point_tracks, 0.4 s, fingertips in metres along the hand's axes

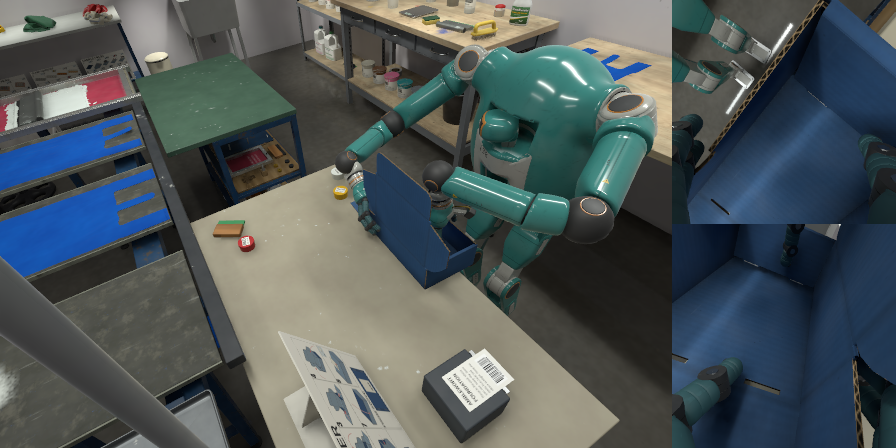R 145 3 1113, 48 84 -24, -73 23 -64, 69, tips 0 -43 145, 12 43 146, -12 43 147. L 295 36 1024, 26 62 74, -41 76 -50, 126, tips 0 72 147, 12 -74 147, -12 -75 146. Base. Camera 817, -9 -72 -69
0: (363.4, 191.1, 1.143)
1: (392.8, 220.5, 1.142)
2: (373.4, 227.5, 1.085)
3 thumb: (0.000, -0.043, 0.145)
4 index: (0.012, 0.043, 0.146)
5 middle: (-0.012, 0.043, 0.147)
10: (439.8, 207.7, 0.935)
11: (434.5, 257.5, 0.988)
12: (448.9, 216.1, 1.060)
13 thumb: (0.000, 0.072, 0.147)
14 index: (0.012, -0.074, 0.147)
15 middle: (-0.012, -0.075, 0.146)
base: (0.000, 0.000, 0.000)

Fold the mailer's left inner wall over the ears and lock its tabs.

0: (364.3, 194.5, 1.153)
1: (393.0, 224.3, 1.155)
2: (373.2, 231.2, 1.095)
3 thumb: (0.000, -0.050, 0.146)
4 index: (0.012, 0.035, 0.146)
10: (439.1, 213.3, 0.932)
11: (435.7, 261.9, 0.989)
12: (451.7, 218.9, 1.053)
13 thumb: (0.000, 0.074, 0.146)
15 middle: (-0.012, -0.074, 0.147)
